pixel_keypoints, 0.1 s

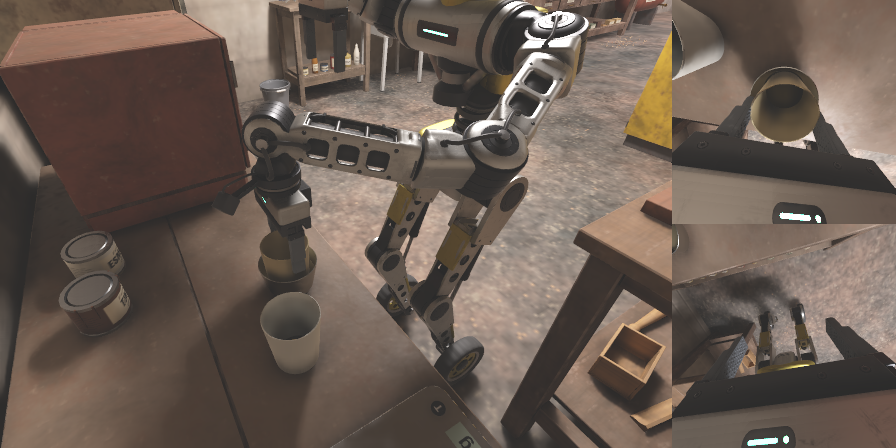R -23 -333 743, 3 78 62, -49 -53 69, 110. L -80 41 612, 3 79 62, -49 -53 69, 77. Camera 484, -3 -78 -62

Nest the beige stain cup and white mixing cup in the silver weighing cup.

R484149500 L442446502436506519468572483
